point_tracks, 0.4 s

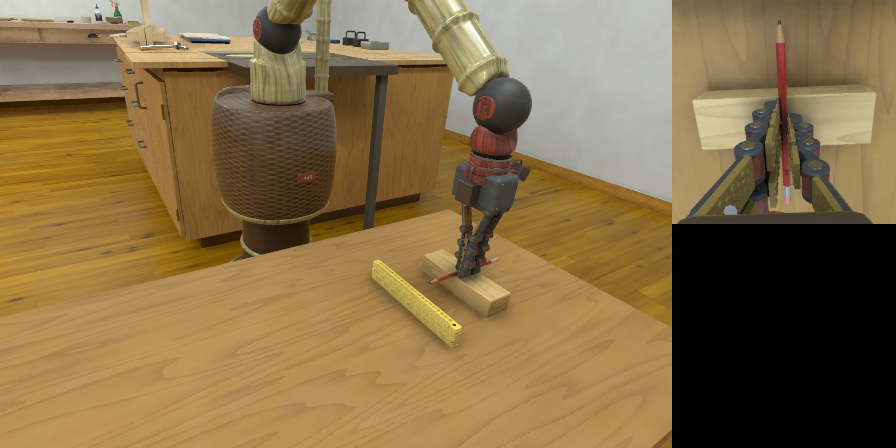R 235 71 738, -5 89 45, -50 -41 76, 6. Camera 441, 4 -89 -45
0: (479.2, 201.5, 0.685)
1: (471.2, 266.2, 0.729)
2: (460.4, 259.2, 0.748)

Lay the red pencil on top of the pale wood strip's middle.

0: (479.1, 201.4, 0.685)
1: (474.4, 268.2, 0.723)
2: (457.3, 257.2, 0.754)
